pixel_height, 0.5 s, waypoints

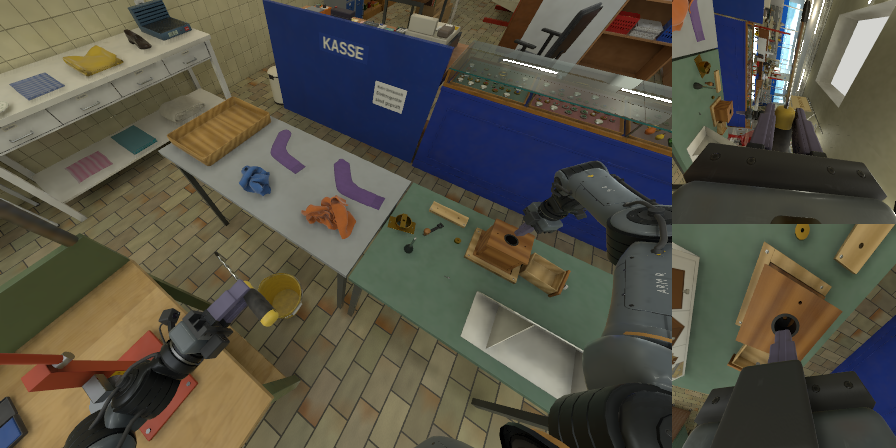R 668 703 400, 0 100 0, -8 0 100, 0. L -180 446 121, 64 -9 76, -6 -100 -6, 27. Base. Camera 875, 0 85 53, 100 0 0

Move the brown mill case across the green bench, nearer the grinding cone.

R511238115499501501501 L244290430500500500473 B500500500
